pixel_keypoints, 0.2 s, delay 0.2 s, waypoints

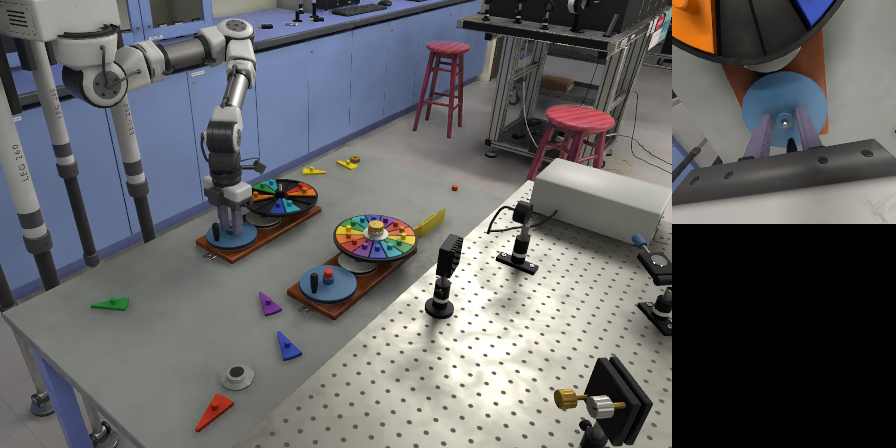R -244 8 1224, -2 86 52, 78 34 -52, 33. Base. Camera 693, 2 -85 -52

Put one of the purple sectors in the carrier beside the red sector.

R391429496387493496403504496 B500500500
